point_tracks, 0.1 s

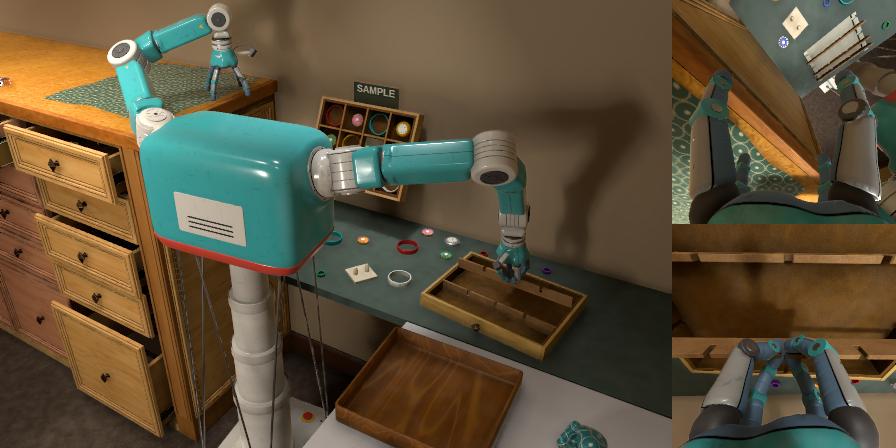R 476 146 1627, 15 81 57, -10 -56 82, 5, tips 0 -9 122, 10 0 122, 0 10 122, -9 0 123. L -330 -407 1837, 2 87 50, 90 20 -38, 126, tips 0 73 123, 73 0 123, 0 -73 123, -73 0 123. Base. Camera 1021, -2 -87 -50
0: (512.5, 241.8, 1.558)
1: (513.3, 280.0, 1.616)
2: (510.1, 274.1, 1.637)
3: (0.000, -0.009, 0.122)
4: (0.010, 0.000, 0.122)
5: (0.000, 0.010, 0.122)
6: (-0.009, 0.000, 0.123)
10: (222.1, 49.3, 1.778)
11: (246.8, 92.0, 1.809)
12: (206.8, 86.4, 1.866)
13: (0.000, 0.073, 0.123)
14: (0.073, 0.000, 0.123)
15: (0.000, -0.073, 0.123)
16: (-0.073, 0.000, 0.123)
base: (0.000, 0.000, 0.000)

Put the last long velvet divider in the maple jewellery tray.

0: (511.6, 243.1, 1.559)
1: (512.4, 280.8, 1.618)
2: (509.8, 276.1, 1.635)
3: (0.000, 0.012, 0.107)
4: (-0.020, 0.000, 0.097)
5: (-0.001, -0.020, 0.098)
6: (0.023, 0.000, 0.097)
